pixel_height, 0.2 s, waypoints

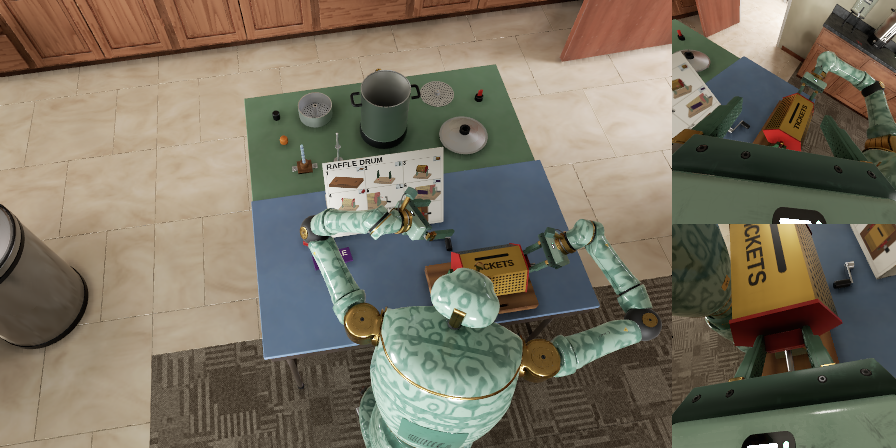R 547 1578 731, -70 70 -11, -15 0 99, 49. L 234 1314 749, 81 48 32, 44 -14 -89, 110. Base. Camera 1758, -3 87 49, 100 4 0

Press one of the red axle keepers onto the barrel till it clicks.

R525262173500500500490 L436217443 B500500500
